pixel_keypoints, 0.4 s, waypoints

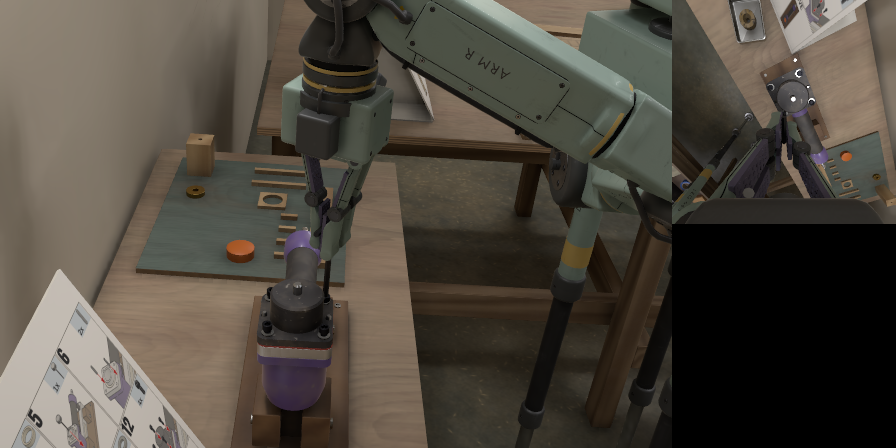R -8 8 773, -7 85 52, -90 -28 34, 4. Camera 666, 6 -85 -52

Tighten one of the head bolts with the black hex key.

R496337505489517500485501510
